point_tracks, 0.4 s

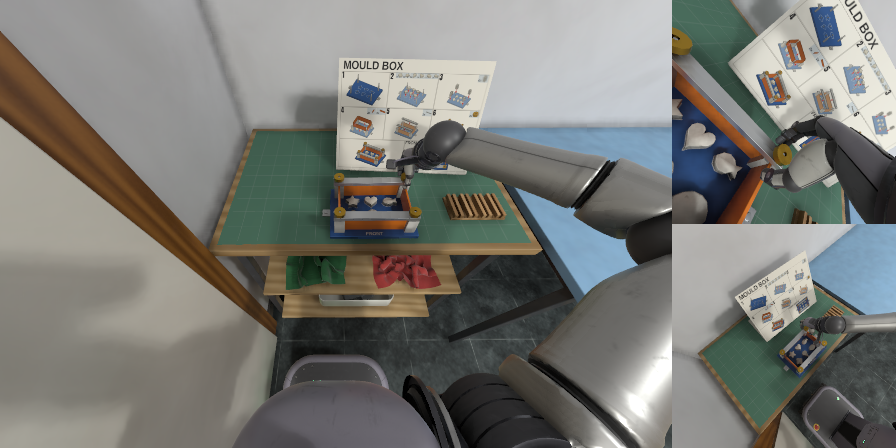R 181 -121 595, 0 59 81, 2 -81 59, 38, tips 13 15 105, 20 63 106, 7 69 106, -8 34 55. Base. Head 0 54. Camera 1279, 0 -58 -81
0: (416.4, 137.1, 0.498)
1: (404.8, 185.4, 0.578)
2: (401.4, 170.3, 0.612)
3: (0.013, 0.015, 0.105)
4: (0.020, 0.063, 0.106)
5: (0.007, 0.069, 0.106)
6: (-0.008, 0.034, 0.055)
base: (0.000, 0.000, 0.000)
head: (-0.001, 0.949)

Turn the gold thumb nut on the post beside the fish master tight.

0: (418.8, 134.7, 0.503)
1: (406.9, 182.5, 0.584)
2: (403.6, 168.1, 0.617)
5: (0.005, 0.064, 0.105)
6: (-0.008, 0.034, 0.054)
